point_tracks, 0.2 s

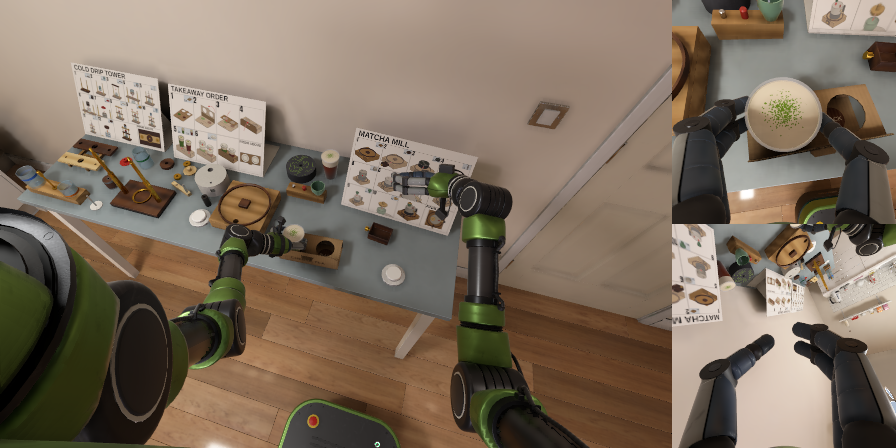R 162 -115 822, -76 -21 61, -64 37 -67, 20, tips 0 -19 145, 12 18 147, -12 18 146. L -142 43 1097, 31 -14 94, 90 36 -25, 64, tips 0 41 145, 12 -41 147, -12 -40 147. Base. Camera 1036, 0 -56 -83
0: (446.4, 183.6, 0.749)
1: (403.8, 175.0, 0.836)
2: (395.7, 179.5, 0.809)
3: (0.000, -0.019, 0.145)
4: (0.012, 0.018, 0.147)
5: (-0.012, 0.018, 0.146)
10: (275.0, 242.8, 0.984)
11: (303.4, 240.5, 1.086)
12: (281.6, 231.1, 1.107)
13: (0.000, 0.041, 0.145)
14: (0.012, -0.041, 0.147)
15: (-0.012, -0.040, 0.147)
base: (0.000, 0.000, 0.000)

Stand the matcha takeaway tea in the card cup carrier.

0: (446.3, 183.5, 0.749)
1: (403.8, 174.8, 0.836)
2: (395.7, 179.3, 0.809)
10: (275.2, 242.9, 0.985)
11: (304.3, 241.0, 1.086)
12: (281.1, 231.0, 1.108)
13: (0.000, 0.044, 0.145)
14: (0.012, -0.045, 0.147)
15: (-0.012, -0.043, 0.147)
